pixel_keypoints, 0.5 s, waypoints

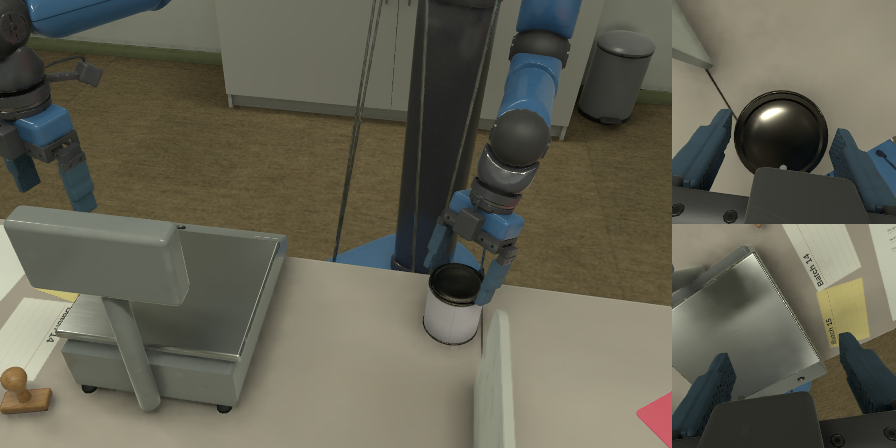R -359 -41 767, -1 76 65, -87 -32 37, 94. L 180 78 885, -27 86 44, -65 -50 58, 89. Camera 741, 1 -76 -65

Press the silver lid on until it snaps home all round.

R189326500 L650467489
